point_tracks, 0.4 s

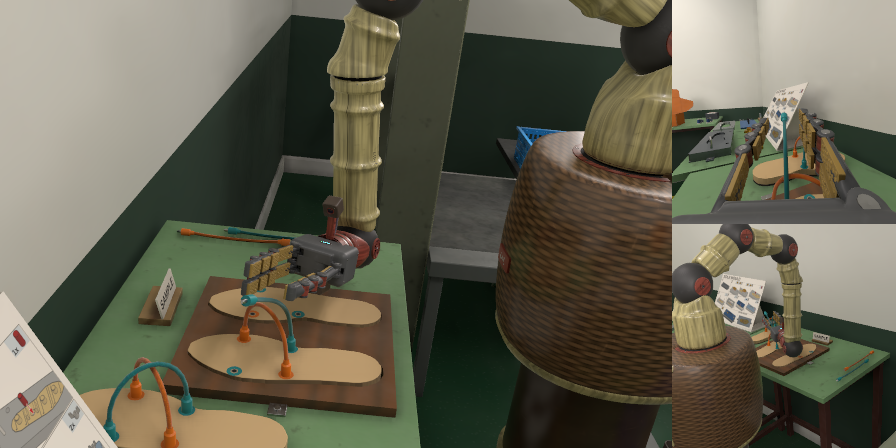R -79 76 872, -39 15 -91, -90 -25 35, 48. Camera 589, 9 -91 -41
0: (312.9, 262.8, 0.981)
1: (297.0, 289.5, 0.861)
2: (250.6, 274.7, 0.884)

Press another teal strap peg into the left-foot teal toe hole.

0: (298.7, 271.5, 0.943)
1: (271.9, 305.4, 0.828)
2: (238.1, 293.8, 0.844)
